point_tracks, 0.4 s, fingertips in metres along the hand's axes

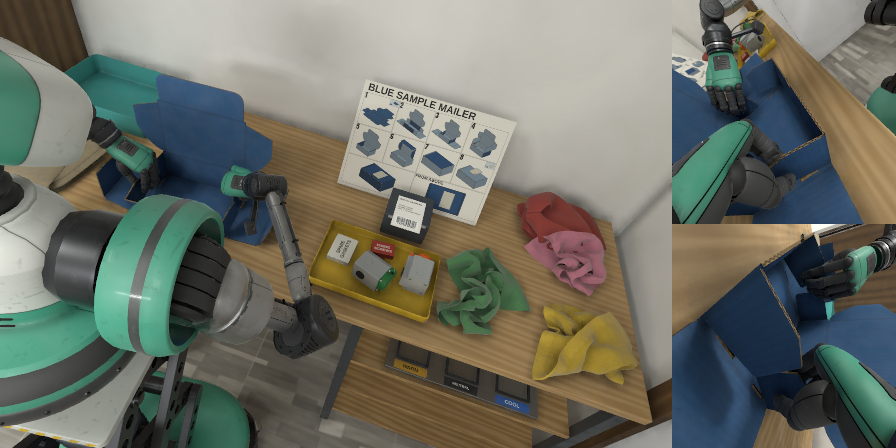R -249 -79 1119, 1 9 100, -96 -27 4, 0, tips 16 43 122, 20 56 125, 4 56 124, -12 54 121, -27 55 110. L -492 -93 1070, -11 62 78, -96 -26 6, 0, tips 15 -39 123, 20 -52 126, 4 -52 125, -13 -47 122, -27 -49 109. Base. Camera 854, 14 -65 -75
0: (229.8, 185.1, 0.999)
1: (245.1, 194.2, 1.118)
2: (238.0, 192.2, 1.119)
3 thumb: (0.016, 0.043, 0.122)
4 index: (0.020, 0.056, 0.125)
5 middle: (0.004, 0.056, 0.124)
6 ring: (-0.012, 0.054, 0.121)
7 little: (-0.027, 0.055, 0.110)
10: (129.5, 151.1, 0.976)
11: (138.4, 185.5, 1.070)
12: (145.8, 187.4, 1.069)
13 thumb: (0.015, -0.039, 0.123)
14 index: (0.020, -0.052, 0.126)
15 middle: (0.004, -0.052, 0.125)
16 ring: (-0.013, -0.047, 0.122)
17 little: (-0.027, -0.049, 0.109)
base: (0.000, 0.000, 0.000)

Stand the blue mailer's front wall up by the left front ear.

0: (230.6, 186.4, 1.007)
1: (245.8, 196.1, 1.125)
2: (238.7, 194.1, 1.126)
3 thumb: (0.021, 0.058, 0.116)
4 index: (0.020, 0.042, 0.119)
5 middle: (0.004, 0.053, 0.124)
6 ring: (-0.012, 0.054, 0.120)
7 little: (-0.032, 0.056, 0.110)
10: (141.1, 150.5, 1.022)
11: (144.2, 188.6, 1.101)
12: (151.3, 190.6, 1.099)
13 thumb: (0.018, -0.057, 0.116)
14 index: (0.019, -0.038, 0.121)
15 middle: (0.005, -0.045, 0.121)
16 ring: (-0.013, -0.046, 0.122)
